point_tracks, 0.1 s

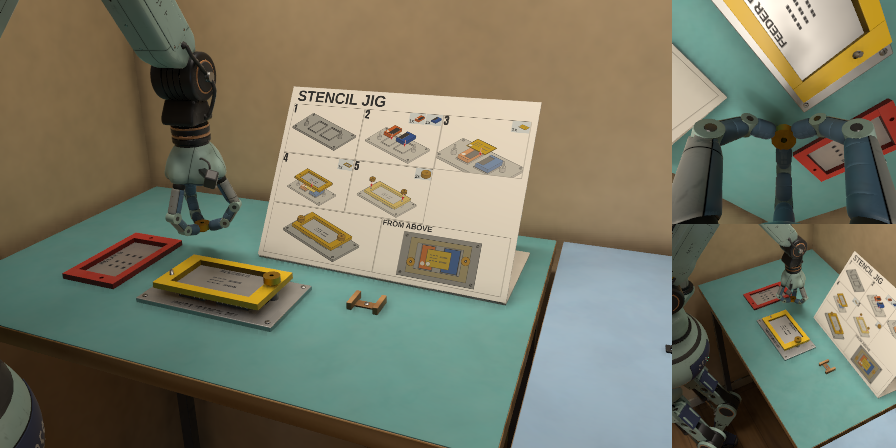R -219 10 1037, 3 92 39, -100 1 6, 20, tips 0 -18 132, 16 9 132, -16 9 131. Base. Camera 457, -2 -93 -38
0: (193.3, 159.3, 0.990)
1: (213.9, 229.0, 1.036)
2: (190.0, 229.2, 1.038)
3: (0.000, -0.018, 0.132)
4: (0.016, 0.009, 0.132)
5: (-0.016, 0.009, 0.131)
base: (0.000, 0.000, 0.000)

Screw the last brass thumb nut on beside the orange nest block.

0: (180.1, 167.6, 0.953)
1: (196.9, 238.6, 1.003)
2: (181.1, 241.2, 0.996)
3: (0.000, -0.014, 0.129)
4: (0.009, 0.005, 0.127)
5: (-0.008, 0.005, 0.127)
